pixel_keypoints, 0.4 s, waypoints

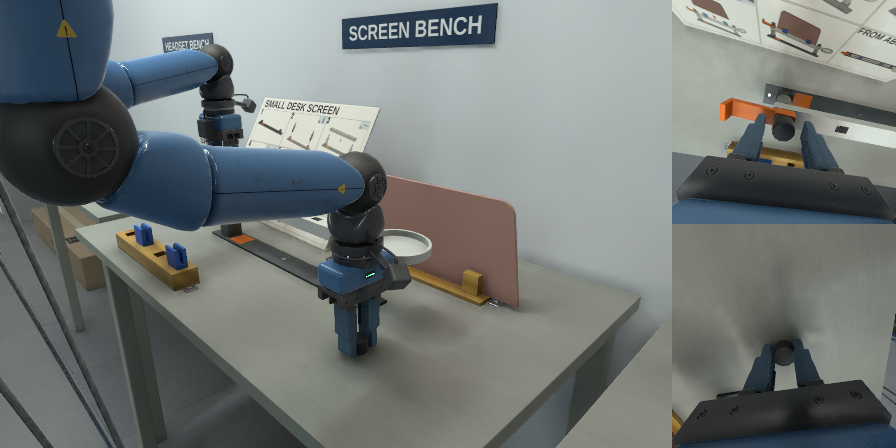R 30 160 657, 3 94 33, -76 23 -61, 28. L -242 -116 1045, 2 94 33, 69 23 -69, 50. Base. Camera 387, -2 -94 -33

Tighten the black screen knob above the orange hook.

R514495489523611491508628489 L384336500398423500381416500 B500499500
